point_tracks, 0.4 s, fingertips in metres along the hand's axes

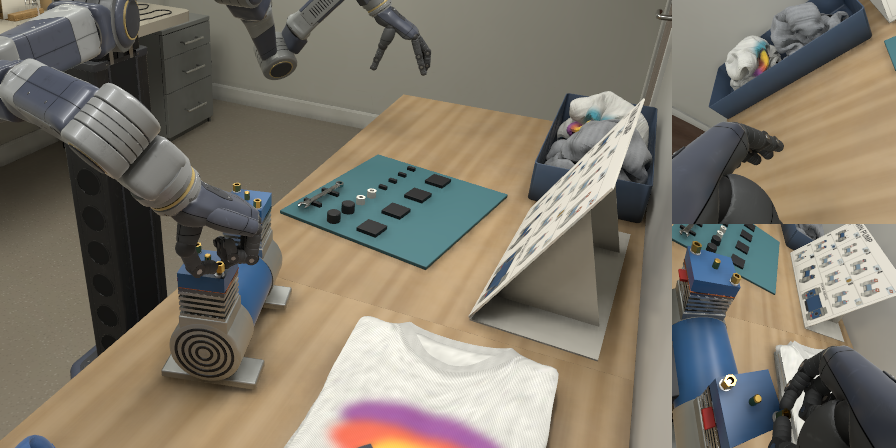R -135 58 804, -5 87 49, 81 -26 53, 0, tips 18 36 107, 19 56 108, 7 43 70, -10 40 64, -22 40 57. L 149 -369 1606, -5 87 49, -99 -11 11, 96, tips 15 12 123, 21 -106 124, 4 -106 125, -13 -107 122, -28 -104 102. Base. Camera 1425, 5 -87 -49
0: (216.7, 181.1, 0.745)
1: (212.9, 274.9, 0.799)
2: (228.1, 270.0, 0.810)
3 thumb: (0.018, 0.036, 0.107)
4 index: (0.019, 0.056, 0.108)
5 middle: (0.007, 0.043, 0.070)
6 ring: (-0.010, 0.040, 0.064)
7 little: (-0.022, 0.040, 0.057)
10: (402.8, 14.7, 1.547)
11: (373.6, 64.5, 1.612)
12: (422.6, 68.8, 1.599)
13 thumb: (0.015, 0.012, 0.123)
14 index: (0.021, -0.106, 0.124)
15 middle: (0.004, -0.106, 0.125)
16 ring: (-0.013, -0.107, 0.122)
17 little: (-0.028, -0.104, 0.102)
base: (0.000, 0.000, 0.000)

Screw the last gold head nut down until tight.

0: (216.3, 181.0, 0.746)
1: (210.8, 275.4, 0.798)
2: (229.3, 269.4, 0.811)
3 thumb: (0.016, 0.032, 0.105)
4 index: (0.022, 0.061, 0.107)
5 middle: (0.007, 0.043, 0.069)
6 ring: (-0.010, 0.041, 0.063)
7 little: (-0.021, 0.040, 0.057)
10: (402.7, 14.7, 1.548)
11: (373.5, 64.4, 1.612)
12: (422.5, 68.8, 1.599)
